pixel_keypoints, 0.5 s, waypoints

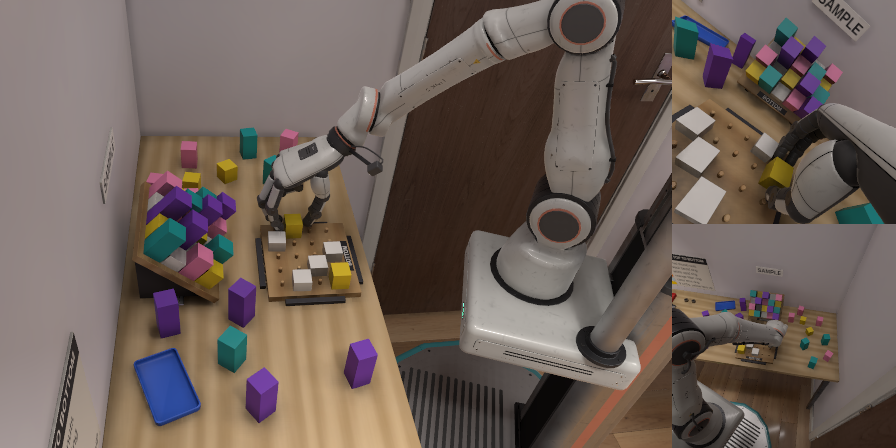R -92 -9 1271, -15 75 64, -97 2 -26, 41, tips 21 35 176, 33 98 178, 9 97 178, -14 61 80, -32 59 72. Base. Camera 892, 12 -74 -66

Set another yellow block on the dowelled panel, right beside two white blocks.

R456399487466470487433469486t500495500i500506500m500506500r500497511l501498509 B500500500
